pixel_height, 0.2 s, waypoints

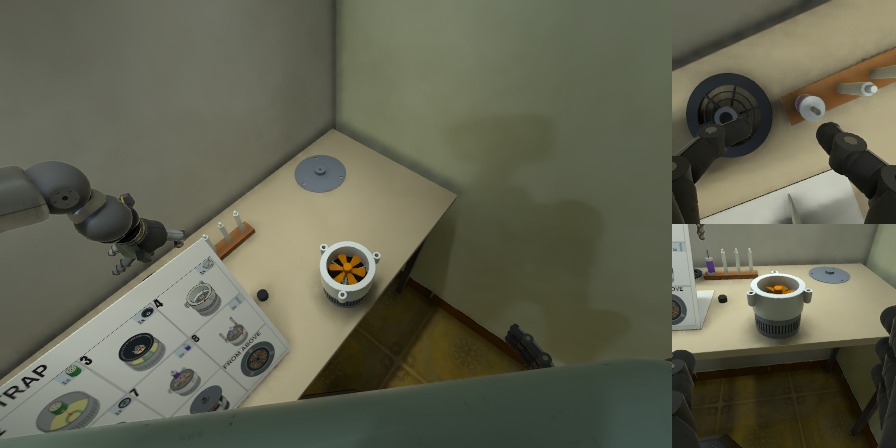R 261 548 87, -64 23 73, 73 -10 67, 126, tips 0 -75 145, 23 74 147, 0 74 147, -23 74 147. L -409 615 360, -13 94 31, 92 0 39, 46, tips 0 33 145, 23 -101 130, 0 -31 146, -23 -101 131. Base. Camera 776, 0 82 57, 100 0 0

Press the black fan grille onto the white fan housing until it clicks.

R492369227 L150263130502500501499t500500500i500498499m500500500r500498498 B500500500
